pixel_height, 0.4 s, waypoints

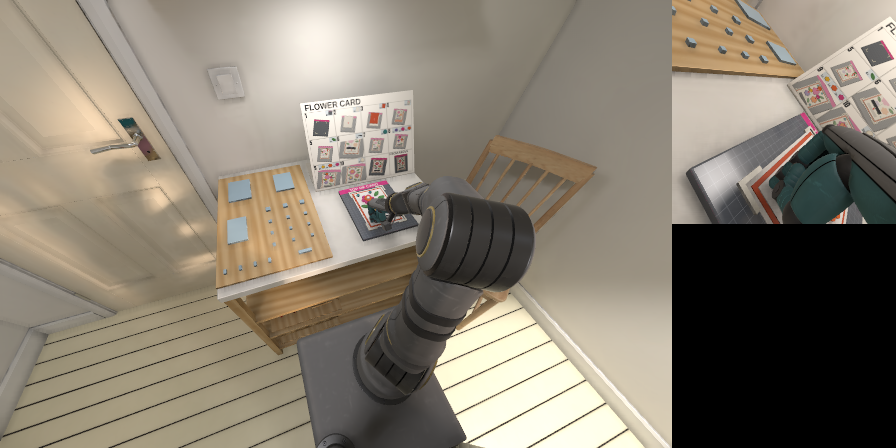R 121 549 476, -3 100 5, -56 -5 83, 0, tips 18 37 68, 14 43 106, 5 36 62. Base. Head -18 50. Camera 578, 0 77 64, 100 0 0

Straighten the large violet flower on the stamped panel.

R373219034500500500500t500500500i501497499m500500500 B500500500 E501500
